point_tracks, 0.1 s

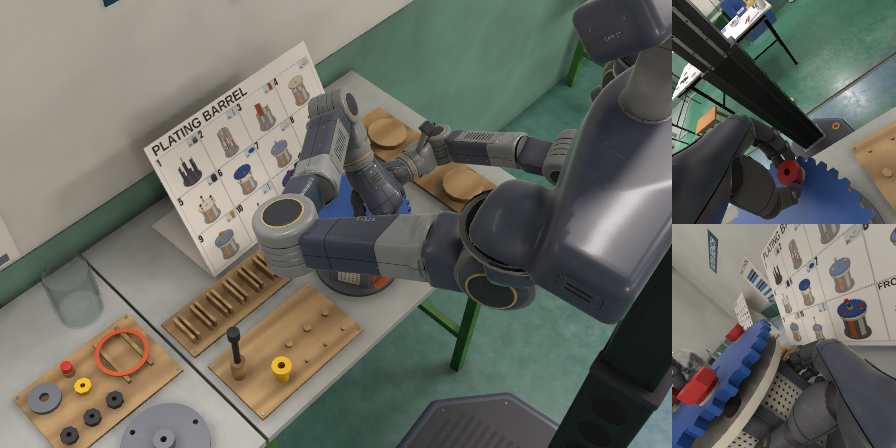R 56 -25 1608, -25 84 -49, -97 -21 14, 87, tips 15 -8 124, 20 94 126, 4 94 126, -13 94 122, -28 91 108. L 64 11 1457, -3 63 78, -73 -54 41, 23, tips 14 -27 124, 24 -65 125, 6 -65 126, -10 -43 56, -22 -42 51. Base. Camera 1331, 2 -62 -78
0: (376.8, 162.2, 1.667)
1: (389.3, 216.2, 1.601)
2: (337.0, 205.0, 1.616)
3: (0.015, -0.008, 0.124)
4: (0.020, 0.094, 0.126)
5: (0.004, 0.094, 0.126)
6: (-0.013, 0.094, 0.122)
7: (-0.028, 0.091, 0.108)
10: (375.0, 184.8, 1.364)
11: (361.7, 222.5, 1.466)
12: (379.8, 235.6, 1.448)
13: (0.014, -0.027, 0.124)
14: (0.024, -0.065, 0.125)
15: (0.006, -0.065, 0.126)
16: (-0.010, -0.043, 0.056)
17: (-0.022, -0.042, 0.051)
base: (0.000, 0.000, 0.000)

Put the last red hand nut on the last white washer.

0: (376.9, 162.1, 1.667)
1: (385.8, 215.3, 1.602)
2: (340.7, 205.8, 1.615)
3: (0.014, 0.021, 0.126)
4: (0.020, 0.075, 0.127)
5: (0.005, 0.087, 0.126)
6: (-0.012, 0.090, 0.122)
7: (-0.028, 0.092, 0.109)
10: (374.9, 185.0, 1.363)
11: (366.3, 223.5, 1.464)
12: (375.3, 234.3, 1.449)
13: (0.014, -0.030, 0.123)
14: (0.024, -0.063, 0.124)
15: (0.006, -0.064, 0.125)
16: (-0.010, -0.042, 0.056)
17: (-0.021, -0.042, 0.051)
